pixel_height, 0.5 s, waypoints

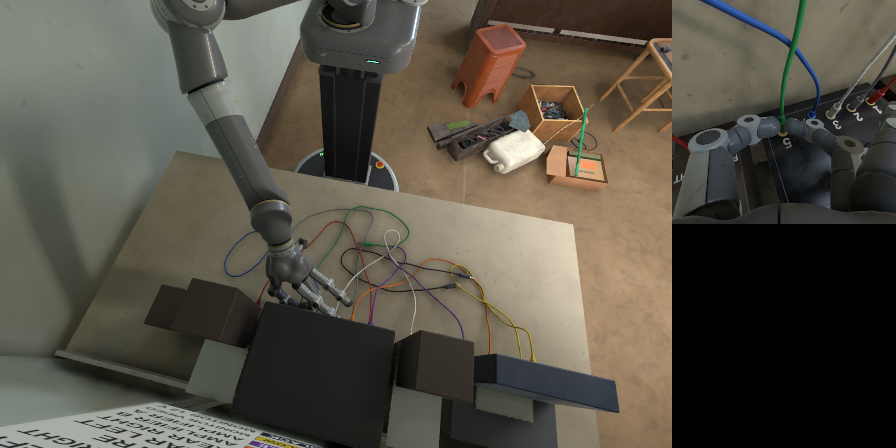R -93 815 153, 18 78 -60, 90 -37 -21, 4, tips 0 -17 158, 30 124 158, 0 10 161, -30 124 157. Base. Camera 863, 0 90 43, 100 0 0

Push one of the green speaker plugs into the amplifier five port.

R298310048498496500496t500507496i500500500m500489493r500502499 B500500500
